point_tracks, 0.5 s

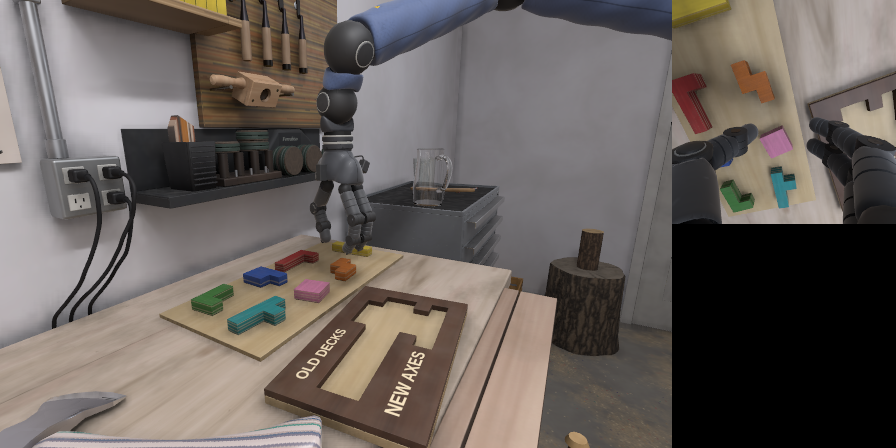R 7 29 744, 2 97 23, 64 16 -75, 65, tips 0 -46 176, 15 42 178, -15 42 178. Camera 329, -2 -97 -24
0: (337.3, 178.4, 0.717)
1: (325.5, 233.1, 0.776)
2: (352.5, 241.2, 0.712)
3: (0.000, -0.046, 0.176)
4: (0.015, 0.042, 0.178)
5: (-0.015, 0.042, 0.178)

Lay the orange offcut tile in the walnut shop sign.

0: (340.4, 195.9, 0.801)
1: (324.1, 245.1, 0.852)
2: (359.1, 250.7, 0.806)
3: (0.000, -0.048, 0.176)
4: (0.015, 0.047, 0.178)
5: (-0.015, 0.047, 0.178)
